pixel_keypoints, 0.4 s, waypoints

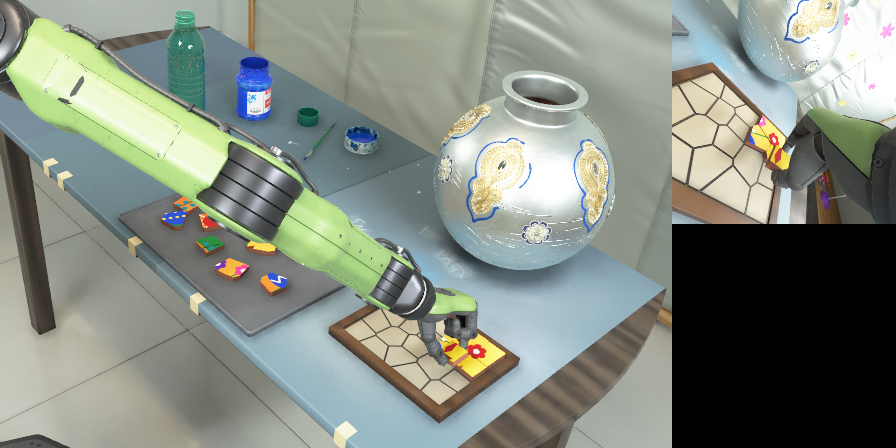R 177 191 1258, 22 87 45, 77 -44 46, 17, tips 15 25 124, 15 68 125, 6 45 62, -10 43 56. Base. Camera 932, 8 -81 -58

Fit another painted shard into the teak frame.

R615614476616711490626698485t501512498i502489497m500500500r500500500 B500500500
